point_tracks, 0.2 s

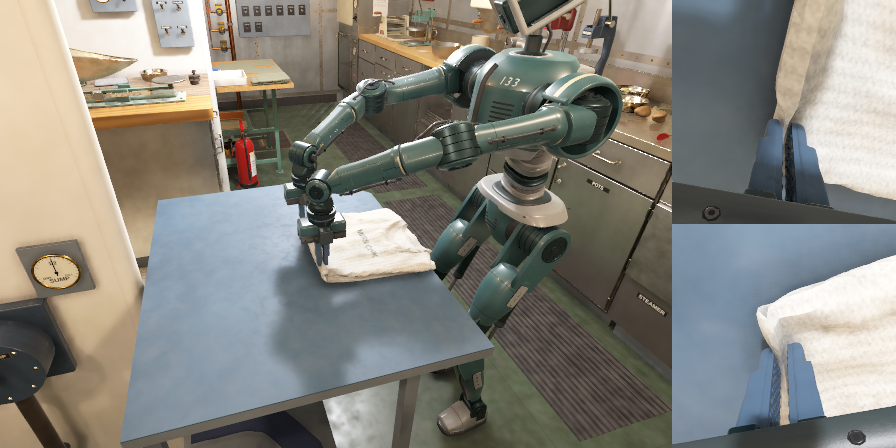R -87 -8 1200, 0 85 52, 96 -15 24, 8. L -35 91 1039, 0 85 53, 96 -15 24, 5. Base. Camera 1490, 0 -85 -52
0: (303.4, 183.3, 1.138)
1: (300.5, 221.0, 1.197)
2: (309.7, 219.6, 1.204)
10: (320.5, 218.6, 0.976)
11: (326.0, 258.2, 1.042)
12: (316.6, 259.9, 1.036)
base: (0.000, 0.000, 0.000)

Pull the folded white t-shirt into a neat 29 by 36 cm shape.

0: (302.5, 184.1, 1.138)
1: (299.7, 221.7, 1.198)
2: (309.0, 220.3, 1.205)
10: (319.5, 219.5, 0.976)
11: (324.7, 259.1, 1.042)
12: (316.2, 260.6, 1.037)
base: (0.046, 0.000, 0.000)
